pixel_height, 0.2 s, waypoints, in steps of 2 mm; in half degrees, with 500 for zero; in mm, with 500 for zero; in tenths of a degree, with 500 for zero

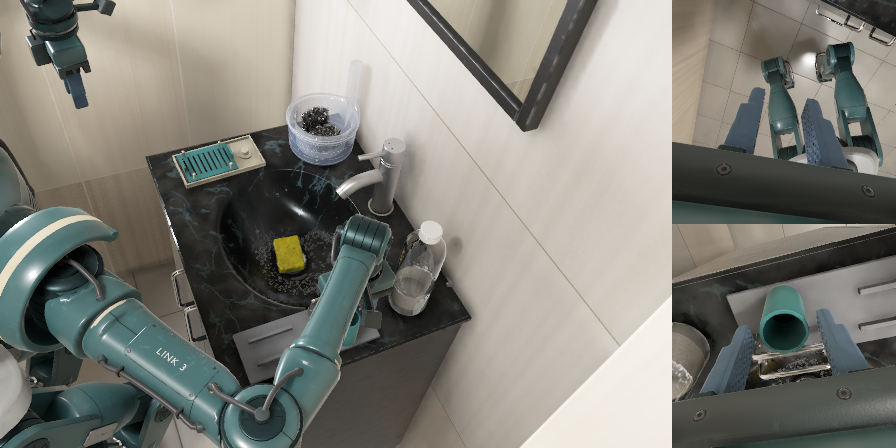R 103 864 503, 0 100 -1, -91 -1 -41, 56. L -373 677 796, 0 100 0, 54 0 -84, 34. Base. Camera 1758, 7 78 63, 100 -9 0

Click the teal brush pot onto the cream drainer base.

R347320440500500500500 B500500500
